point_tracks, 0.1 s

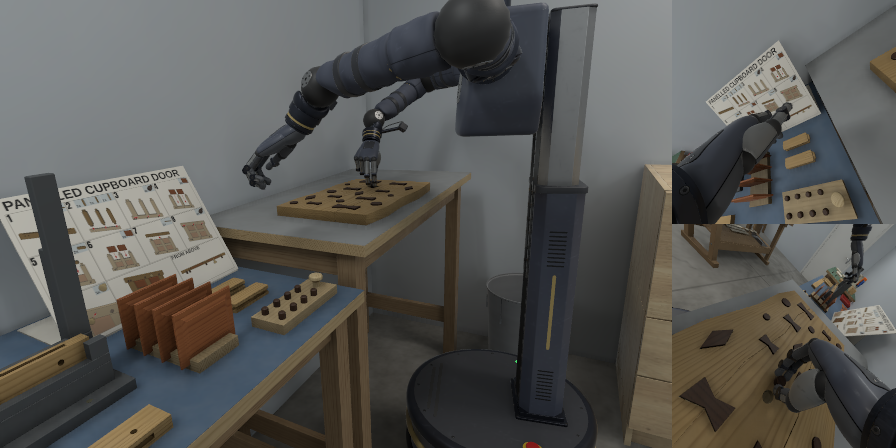R 120 -136 1372, 4 97 25, -30 25 -92, 11, tips 15 34 124, 24 60 125, 6 61 125, -10 43 56, -22 42 51. L -113 -73 876, 5 96 27, 95 3 -30, 0, tips 64 -96 80, 23 -81 105, 5 -84 111, -13 -78 106, -32 -69 91. Base. Camera 1133, -5 -96 -27
0: (371.0, 144.0, 1.342)
1: (372.8, 180.6, 1.386)
2: (370.8, 182.1, 1.358)
3: (0.015, 0.034, 0.124)
4: (0.024, 0.060, 0.125)
5: (0.006, 0.061, 0.125)
6: (-0.010, 0.043, 0.056)
7: (-0.022, 0.042, 0.051)
10: (275.5, 128.7, 0.844)
11: (285.0, 187.8, 0.873)
12: (276.2, 187.7, 0.879)
13: (0.064, -0.096, 0.080)
14: (0.023, -0.081, 0.105)
15: (0.005, -0.084, 0.111)
16: (-0.013, -0.078, 0.106)
17: (-0.032, -0.069, 0.091)
base: (0.000, 0.000, 0.000)

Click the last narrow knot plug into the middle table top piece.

0: (371.8, 142.5, 1.345)
1: (373.3, 179.4, 1.385)
2: (372.0, 180.3, 1.367)
3: (0.015, 0.037, 0.123)
4: (0.024, 0.059, 0.125)
5: (0.006, 0.059, 0.125)
6: (-0.010, 0.043, 0.057)
7: (-0.021, 0.042, 0.052)
10: (275.6, 128.7, 0.844)
11: (285.1, 187.7, 0.873)
12: (276.3, 187.6, 0.879)
13: (0.064, -0.097, 0.079)
15: (0.004, -0.084, 0.111)
17: (-0.032, -0.069, 0.092)
